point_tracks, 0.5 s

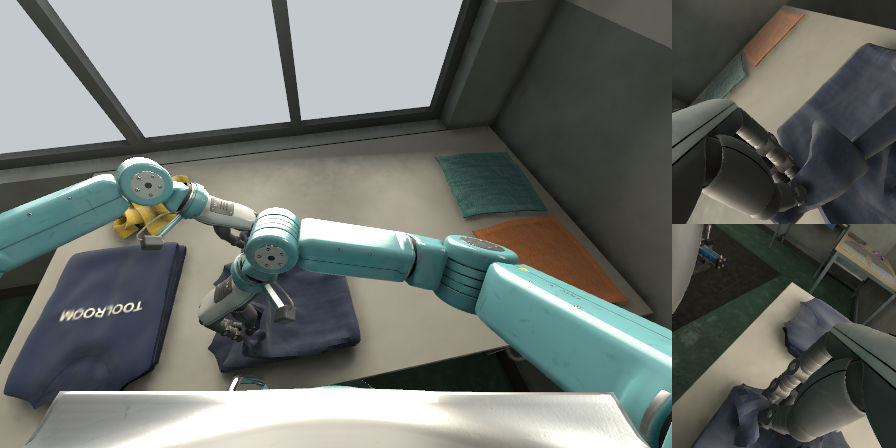R -171 191 461, 5 73 68, -98 16 -10, 2, tips 15 33 125, 24 48 125, 3 51 126. L -192 42 564, 0 58 82, -98 15 -11, 2, tips 14 -33 125, 20 -50 125, 4 -50 126. Base. Head 0 55. Camera 1383, 0 -57 -82
0: (213.7, 293.6, 0.379)
1: (245.1, 328.8, 0.462)
2: (232.6, 331.3, 0.460)
3: (0.015, 0.033, 0.125)
4: (0.024, 0.048, 0.125)
5: (0.003, 0.051, 0.126)
10: (228.4, 207.8, 0.466)
11: (241.7, 243.0, 0.563)
12: (252.0, 241.4, 0.565)
13: (0.014, -0.033, 0.125)
14: (0.020, -0.050, 0.125)
15: (0.004, -0.050, 0.126)
base: (0.000, 0.000, 0.000)
head: (0.001, 0.959)

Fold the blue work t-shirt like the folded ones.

0: (212.9, 310.9, 0.431)
1: (240.5, 339.8, 0.514)
2: (230.2, 341.9, 0.512)
3: (0.017, 0.057, 0.117)
4: (0.019, 0.034, 0.119)
5: (0.005, 0.044, 0.121)
10: (226.0, 230.5, 0.519)
11: (238.8, 259.1, 0.616)
12: (247.5, 257.7, 0.618)
13: (0.018, -0.055, 0.116)
14: (0.019, -0.039, 0.120)
15: (0.005, -0.042, 0.121)
head: (0.003, 0.957)
